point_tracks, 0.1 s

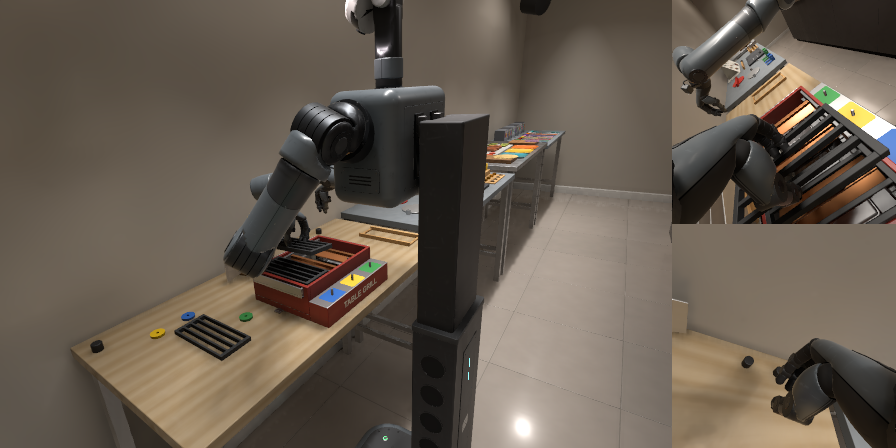R -56 -65 1660, 6 94 33, -48 -26 84, 17, tips 17 30 123, 25 64 125, 6 63 124, -13 40 66. L -131 58 1228, 2 97 26, -60 22 -77, 49, tips 17 -14 124, 26 -79 125, 6 -79 124, -14 -42 56. Base. Camera 656, -6 -94 -33
0: (320.5, 181.9, 1.620)
1: (324.3, 209.3, 1.644)
2: (320.6, 207.4, 1.675)
3: (0.017, 0.030, 0.123)
4: (0.025, 0.064, 0.125)
5: (0.006, 0.063, 0.124)
6: (-0.013, 0.040, 0.066)
10: (293.3, 205.0, 1.197)
11: (287.8, 243.5, 1.201)
12: (302.1, 238.1, 1.254)
13: (0.017, -0.014, 0.124)
14: (0.026, -0.079, 0.125)
15: (0.006, -0.079, 0.124)
16: (-0.014, -0.042, 0.056)
base: (0.000, 0.000, 0.000)

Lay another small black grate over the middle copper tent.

0: (320.6, 181.8, 1.619)
1: (324.4, 209.2, 1.644)
2: (320.7, 207.3, 1.674)
3: (0.017, 0.031, 0.124)
5: (0.006, 0.064, 0.124)
10: (303.9, 202.6, 1.228)
11: (299.9, 239.6, 1.237)
12: (310.5, 235.6, 1.279)
13: (0.021, -0.051, 0.114)
14: (0.025, -0.061, 0.122)
15: (0.006, -0.061, 0.119)
16: (-0.013, -0.042, 0.056)
